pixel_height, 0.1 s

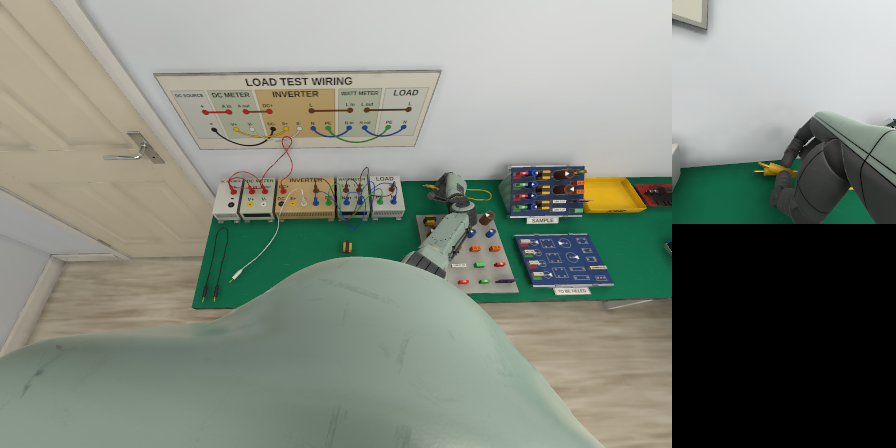R 391 848 621, -21 86 46, 54 -29 79, 0, tips 23 42 127, 25 66 130, 8 54 75, -14 52 67. Base. Head 15 61. Camera 884, 0 88 48, 100 0 0

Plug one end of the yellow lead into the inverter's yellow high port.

R437183063517499496500t502516492i503484490m500500501r500500500 B500500500 E501500
